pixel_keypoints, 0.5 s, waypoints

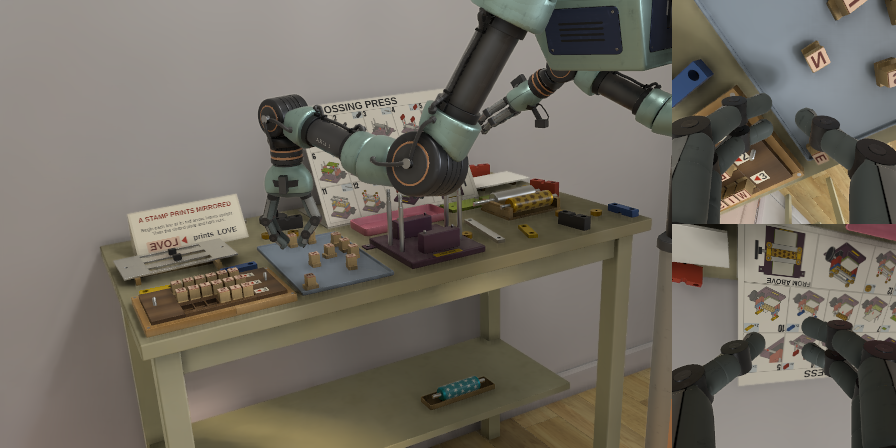R 357 -233 1576, -52 41 75, -73 24 -64, 29, tips 0 -24 146, 12 22 147, -12 22 147. L -82 28 1286, 5 95 32, 98 2 -21, 17, tips 0 18 145, 12 -18 146, -12 -16 146. Base. Camera 479, -7 -95 -30

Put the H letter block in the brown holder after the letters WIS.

R690306500659347501645351499t500500500i500500500m500500500 L487421566502507565481509559t500500500i500500500m500500500 B499500500
